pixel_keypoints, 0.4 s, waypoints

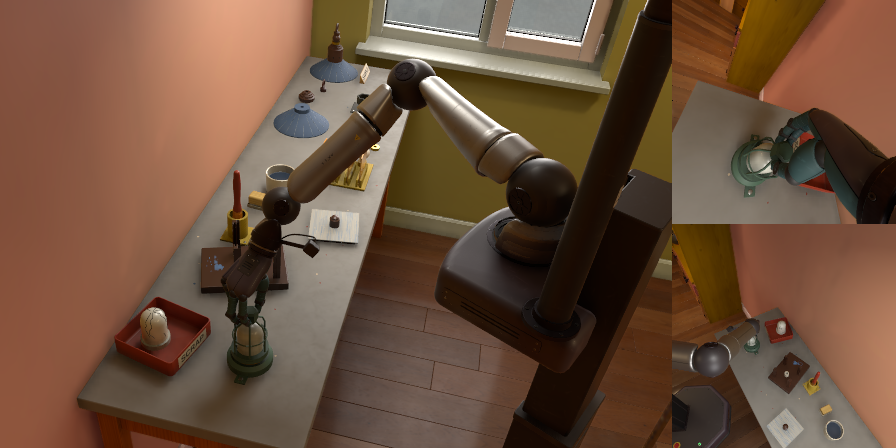R -177 186 1376, -6 79 61, -59 46 -66, 24, tips 15 24 124, 24 62 125, 6 64 125, -10 43 56, -22 42 51. Base. Camera 1134, 7 -79 -61

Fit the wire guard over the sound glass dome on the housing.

R413567502424627500403640503t501497500i500504500m500504500r500500500l500500500 B500500500
